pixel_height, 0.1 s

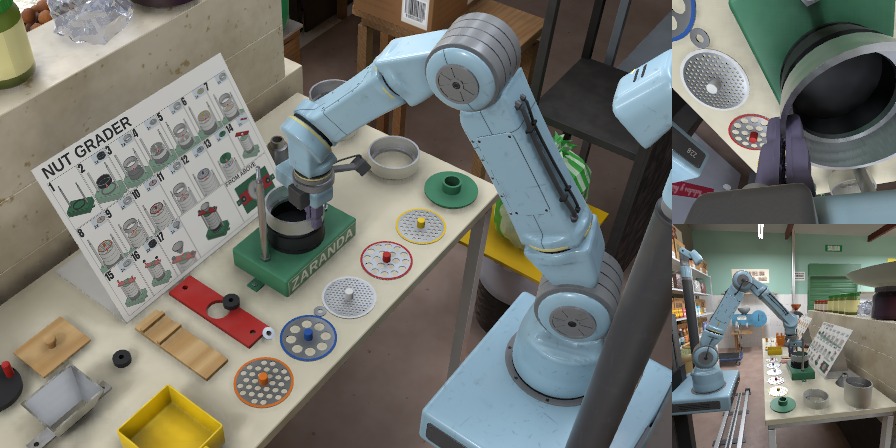R -38 978 1005, 0 100 0, -68 0 74, 2. Base. Camera 1091, 0 70 71, 100 0 0

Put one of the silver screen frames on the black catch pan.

R314221108500500500498 B500500500
